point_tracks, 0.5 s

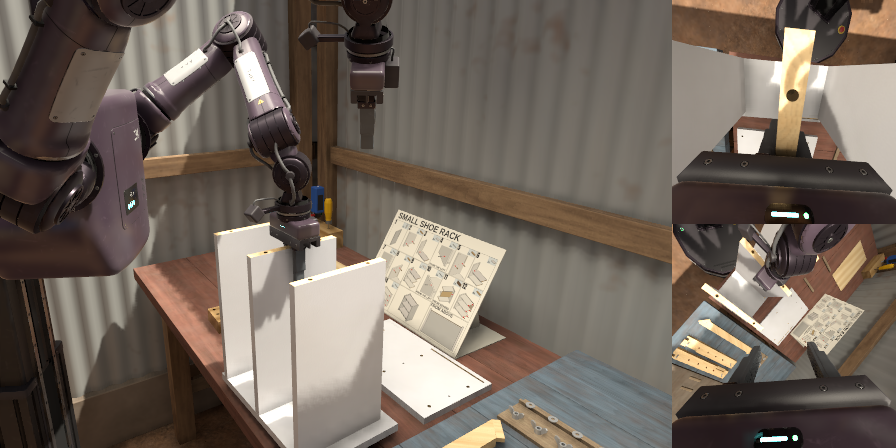R 52 -154 802, 4 74 67, 9 -67 74, 66. L -80 101 974, 0 95 31, -59 -25 77, 16. Base. Camera 711, 1 -95 -31
0: (367.7, 55.0, 0.722)
1: (366.0, 141.9, 0.770)
2: (368.4, 113.9, 0.834)
10: (292.7, 216.2, 0.938)
11: (289.5, 272.0, 0.988)
12: (299.1, 278.0, 0.961)
base: (0.000, 0.000, 0.000)

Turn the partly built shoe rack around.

0: (366.8, 54.6, 0.721)
1: (365.2, 141.5, 0.770)
2: (367.6, 113.6, 0.833)
10: (292.4, 221.9, 0.941)
11: (291.1, 278.4, 0.986)
12: (296.5, 281.9, 0.970)
